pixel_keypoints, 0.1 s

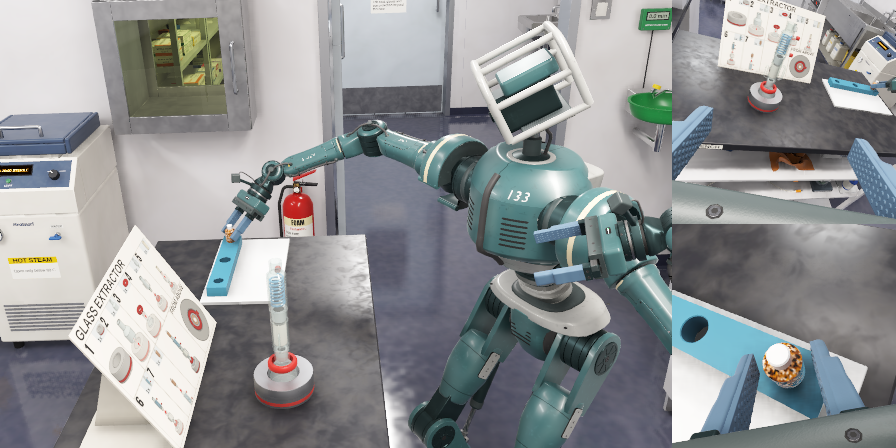R -296 25 1887, -58 81 -8, -58 -34 74, 43. L 337 53 1095, -89 21 40, 24 -53 82, 110. Base. Camera 887, -3 -90 -43

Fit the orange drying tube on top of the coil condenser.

R419461500400518500389507500 L781525500 B500500500
